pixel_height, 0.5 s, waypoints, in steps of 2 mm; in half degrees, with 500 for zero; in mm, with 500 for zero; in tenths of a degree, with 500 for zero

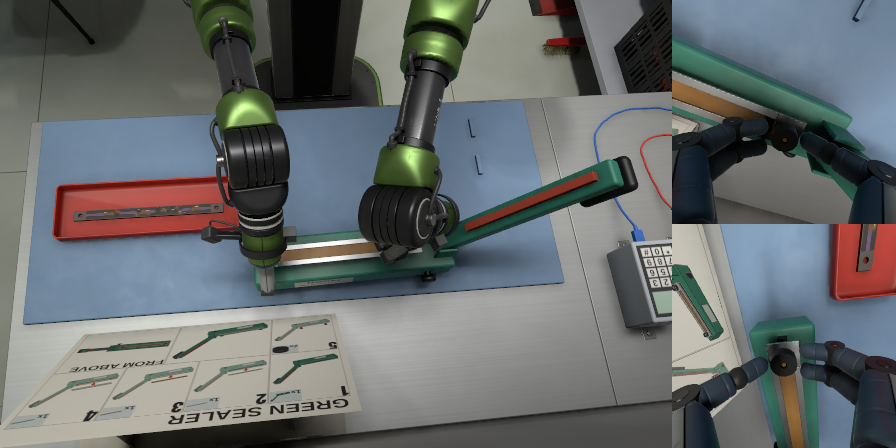R -58 807 212, 0 100 0, -8 0 100, 30, tips 0 -24 129, 12 23 131, -12 23 131. L 177 807 238, 0 100 0, 91 0 42, 31, tips 0 24 130, 12 -24 131, -12 -23 131. Base. Camera 1756, 6 95 32, 100 -6 0

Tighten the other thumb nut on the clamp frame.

R268256474500499500491t500505500i500495500m500495500 L411243475500499500491t500495500i500505500m500505500 B500500500
